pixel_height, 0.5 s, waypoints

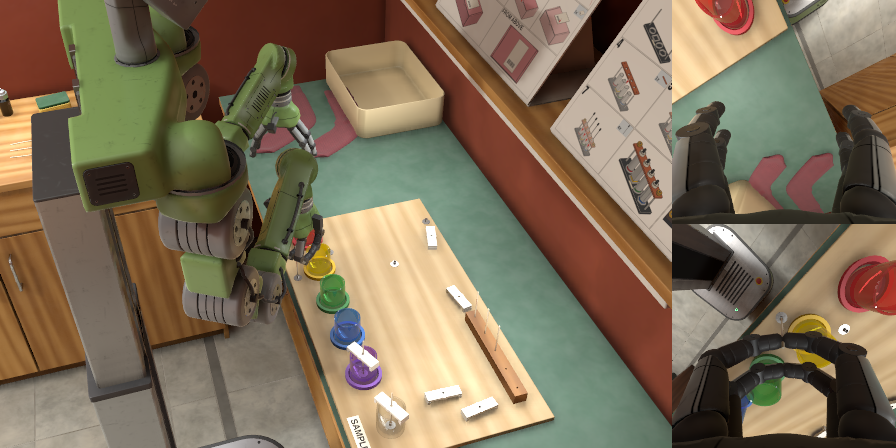R -94 1213 1307, 1 100 2, 46 -2 89, 0, tips 18 -8 130, 18 6 130, -18 5 129, -18 -6 129. L -151 1139 1611, 0 100 0, -97 0 22, 126, tips 18 74 147, 18 -74 146, -18 -74 147, -18 74 147. Base. Camera 1301, -1 65 76, 100 2 0

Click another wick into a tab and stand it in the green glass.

R307215221500500500501t500509495i502486491m500488492r500512492 L282151162500500500500t500500500i500500500m500500500r500500500 B500500500
